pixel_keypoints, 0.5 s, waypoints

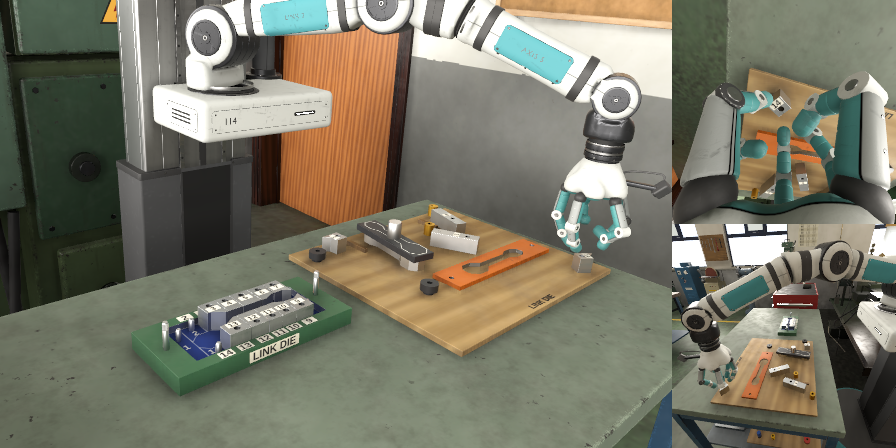R 431 31 1061, -6 93 36, -100 -3 -9, 34, tips 0 -35 146, 26 -8 108, 12 16 146, -12 16 147, -25 -9 108. Base. Camera 457, 6 -93 -36

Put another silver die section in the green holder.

R755450511757546510725545510i500500500m500500500r501500499l500500500 B500500500
